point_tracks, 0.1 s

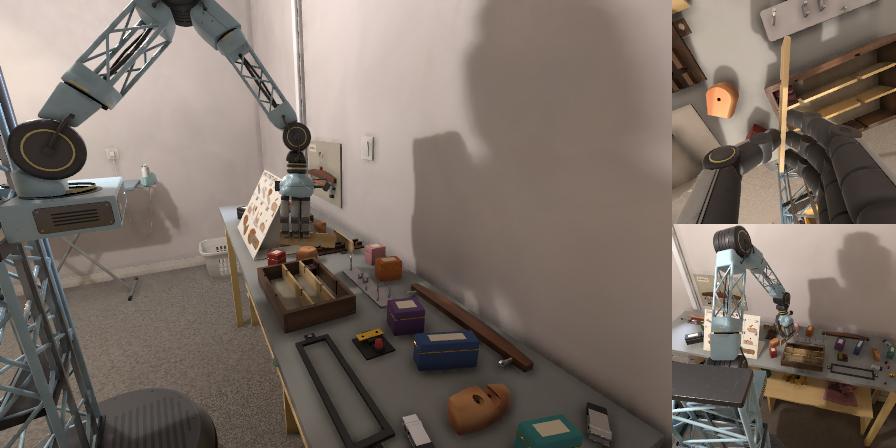R -120 21 983, -3 98 19, 2 19 -98, 0, tips 0 -14 175, 30 9 178, 0 9 177, -30 9 177. Camera 463, -2 -95 -30
0: (296.0, 190.8, 0.961)
1: (296.2, 229.1, 0.993)
2: (295.5, 230.5, 0.973)
3: (0.000, -0.014, 0.175)
4: (0.030, 0.009, 0.178)
5: (0.000, 0.009, 0.177)
6: (-0.030, 0.009, 0.177)

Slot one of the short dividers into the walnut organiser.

0: (287.6, 195.9, 0.923)
1: (288.0, 235.8, 0.954)
2: (288.5, 237.2, 0.934)
3: (0.000, 0.007, 0.164)
4: (0.030, -0.002, 0.173)
5: (0.000, -0.001, 0.173)
6: (-0.030, -0.001, 0.173)
